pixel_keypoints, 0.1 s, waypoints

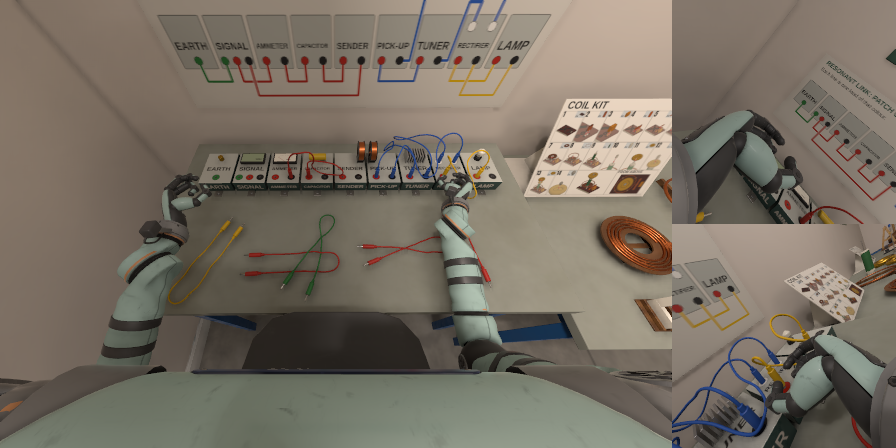R 332 -146 666, -28 -71 65, 96 -24 14, 12, tips 14 22 91, 14 57 91, 5 37 62. L -291 -95 492, 65 -66 38, 76 56 -32, 11, tips 15 -23 90, 14 -57 91, 5 -37 62. Base. Head 0 55. Camera 577, 0 -50 -86

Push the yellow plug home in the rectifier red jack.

R641461506607425505619421507t501499500i500500500m500500500 L315486499373440498363428502t500501500i499499500m500500499 B501501500 E500499
